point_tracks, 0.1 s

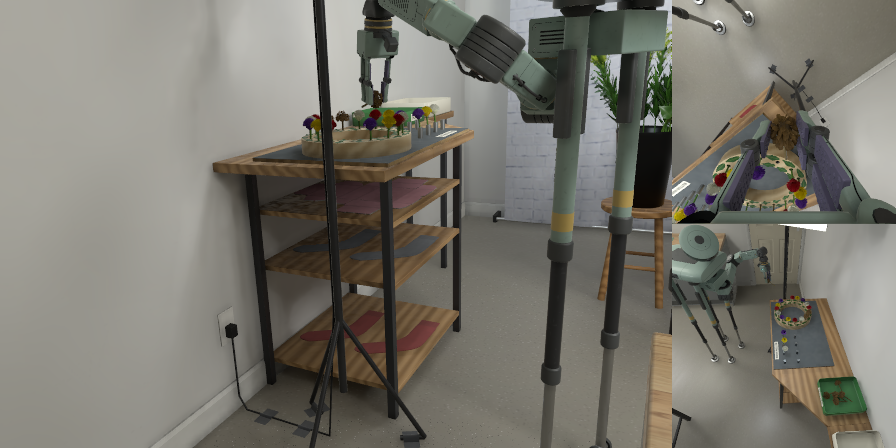R 95 -308 1345, 0 90 43, -94 15 -32, 30. Base. Camera 1130, -6 -96 -28
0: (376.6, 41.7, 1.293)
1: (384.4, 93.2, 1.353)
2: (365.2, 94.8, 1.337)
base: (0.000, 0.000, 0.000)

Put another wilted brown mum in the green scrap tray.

0: (376.6, 41.7, 1.294)
1: (384.0, 93.2, 1.353)
2: (365.6, 94.7, 1.338)
base: (0.021, -0.036, 0.026)
